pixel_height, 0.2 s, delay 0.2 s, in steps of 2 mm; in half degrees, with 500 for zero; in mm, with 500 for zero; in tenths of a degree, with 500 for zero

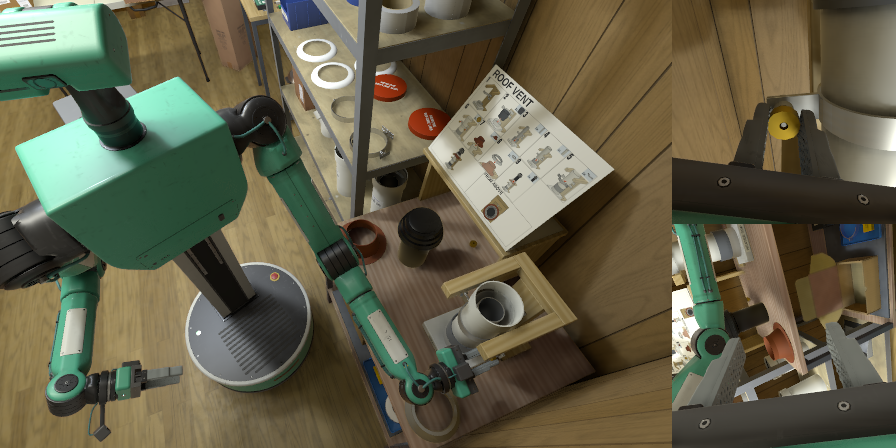R -401 891 154, 87 44 24, -43 90 -8, 68. L 374 901 200, 93 0 36, -34 -27 90, 24. Base. Camera 1813, -1 83 55, 100 1 0

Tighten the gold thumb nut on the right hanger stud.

R175375461 L489355456502501501515 B500500500
